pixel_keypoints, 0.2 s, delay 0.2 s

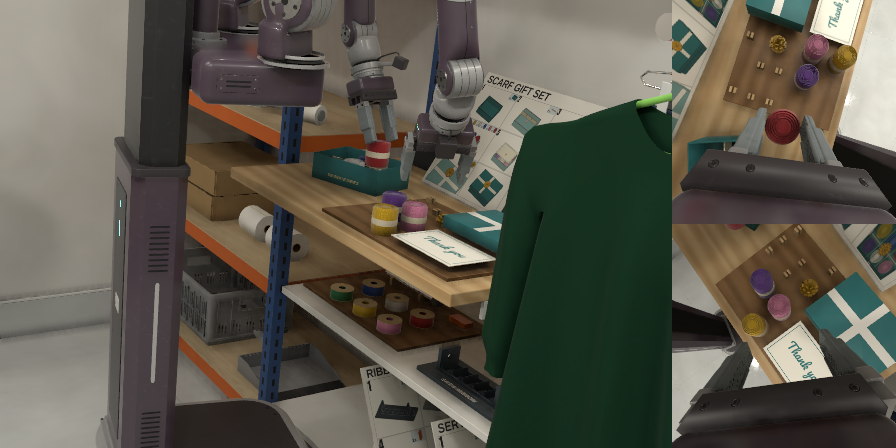R 176 -93 1739, -13 67 73, 99 6 12, 94. L 94 -182 1982, 20 98 -6, -77 12 -63, 48. Base. Camera 568, 10 -95 -30

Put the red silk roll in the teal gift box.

R609350500564420500625426500 L531279544534361546554357546 B500500500
